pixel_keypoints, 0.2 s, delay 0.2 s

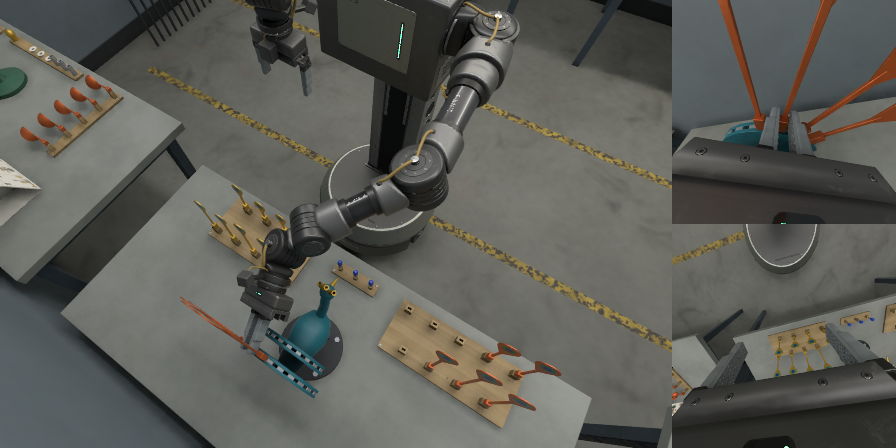R -112 -329 850, 4 44 90, 81 52 -28, 110. L -174 247 764, -33 94 -8, -69 -18 70, 13. Base. Camera 1031, -4 -44 -90

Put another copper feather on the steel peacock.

R440211500 L435596502409674506420687497 B500500500
